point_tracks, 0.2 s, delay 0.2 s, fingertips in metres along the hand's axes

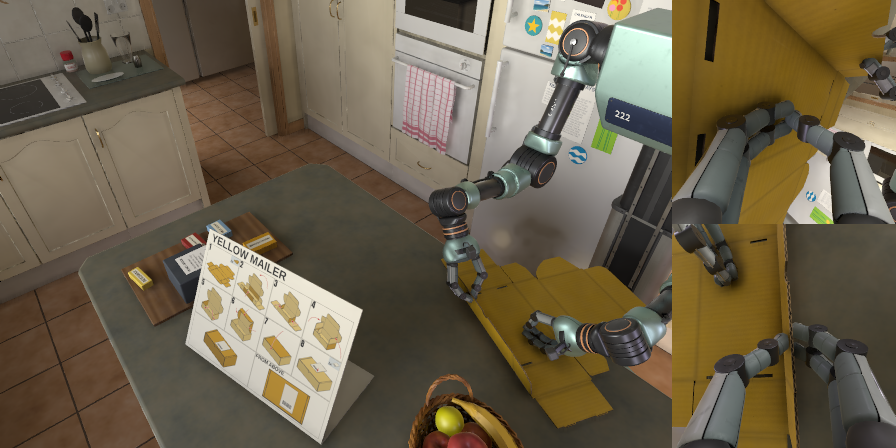R 334 171 1170, 28 96 9, -95 29 -11, 0, tips 0 -2 144, 12 13 145, -12 12 146. L 458 254 1125, -40 12 91, -39 -92 -5, 0, tips 0 10 144, 12 2 143, -12 2 143. Base. Camera 942, -4 -78 -63
0: (459.1, 246.2, 1.159)
1: (475.2, 291.7, 1.172)
2: (467.7, 294.1, 1.169)
3 thumb: (0.000, -0.002, 0.144)
4 index: (0.012, 0.013, 0.145)
5 middle: (-0.012, 0.012, 0.146)
10: (573.1, 335.4, 1.016)
11: (528.1, 327.0, 1.124)
12: (531.3, 334.7, 1.125)
13 thumb: (0.000, 0.010, 0.144)
14 index: (0.012, 0.002, 0.143)
15 middle: (-0.012, 0.002, 0.143)
base: (0.000, 0.000, 0.000)

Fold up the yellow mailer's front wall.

0: (458.3, 246.1, 1.159)
1: (474.3, 291.6, 1.171)
2: (466.8, 294.1, 1.169)
3 thumb: (0.000, 0.017, 0.132)
4 index: (0.012, -0.003, 0.138)
5 middle: (-0.012, -0.005, 0.138)
10: (574.2, 328.7, 1.001)
11: (525.8, 313.0, 1.110)
12: (533.8, 337.0, 1.110)
13 thumb: (0.000, 0.031, 0.145)
14 index: (0.012, -0.029, 0.147)
15 middle: (-0.012, -0.028, 0.147)
